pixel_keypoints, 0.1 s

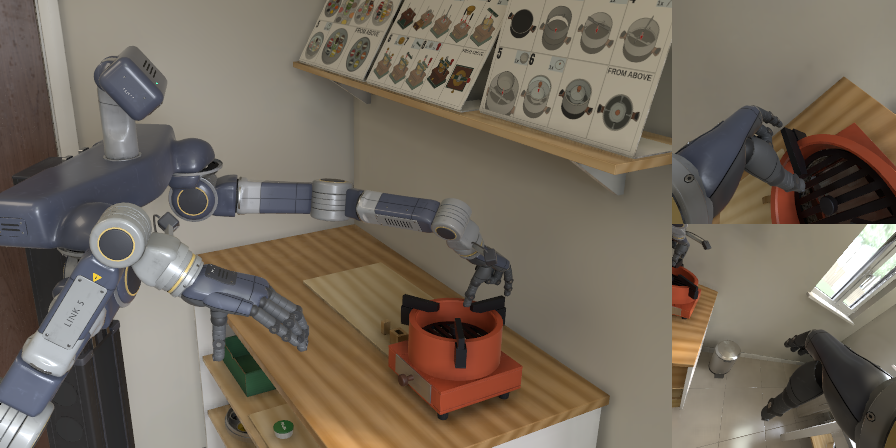R -104 162 985, 25 88 40, 97 -24 -8, 96, tips 15 -12 123, 21 106 124, 4 106 125, -13 107 122, -28 104 102. L 333 158 1587, -3 88 48, -90 18 -40, 64, tips 14 7 124, 15 -100 125, 6 -44 63, -10 -43 56, -22 -42 51. Base. Camera 929, -1 -93 -36

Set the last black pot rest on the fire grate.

R396563500383690500464662500 L658518494632596493666583495t501505499i500494499m500500506r500502506l501502505 B500500500
